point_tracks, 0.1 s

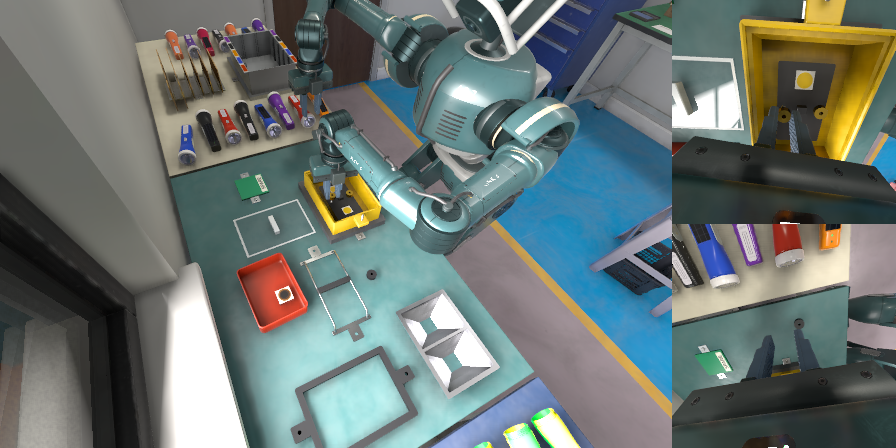R -73 -332 935, -6 59 81, 90 -33 30, 29. L -10 -82 847, -5 60 80, 96 -19 21, 17. Base. Camera 690, 5 -60 -80
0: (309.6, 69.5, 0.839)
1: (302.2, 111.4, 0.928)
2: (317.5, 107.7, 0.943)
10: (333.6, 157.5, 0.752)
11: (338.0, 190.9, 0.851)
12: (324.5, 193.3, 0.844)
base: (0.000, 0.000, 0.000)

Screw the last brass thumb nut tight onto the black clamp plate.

0: (309.6, 69.5, 0.839)
1: (302.2, 111.4, 0.928)
2: (317.6, 107.7, 0.943)
10: (333.5, 160.7, 0.760)
11: (334.7, 194.0, 0.857)
12: (327.5, 195.2, 0.853)
